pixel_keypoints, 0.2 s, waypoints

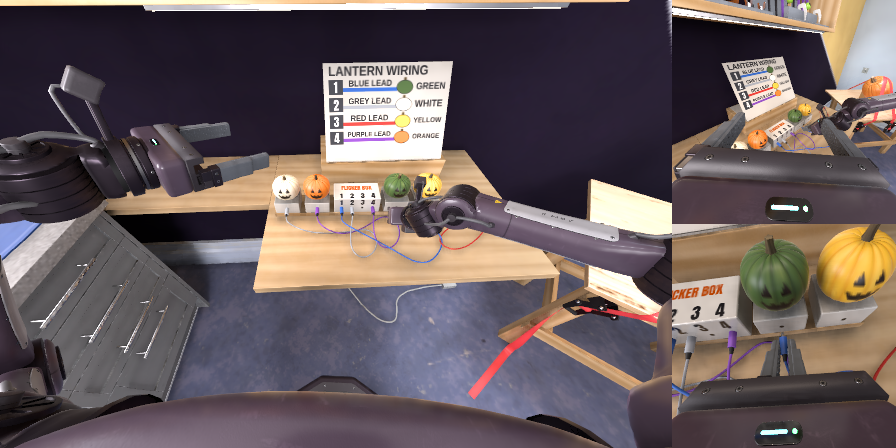R 200 -31 703, 1 -10 100, 100 1 -1, 10. L -152 -126 355, 70 -40 59, 70 57 -44, 110. Base. Camera 567, 0 -65 -76

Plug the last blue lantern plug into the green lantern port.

R574483510559480508565481509 L314407499 B500500500
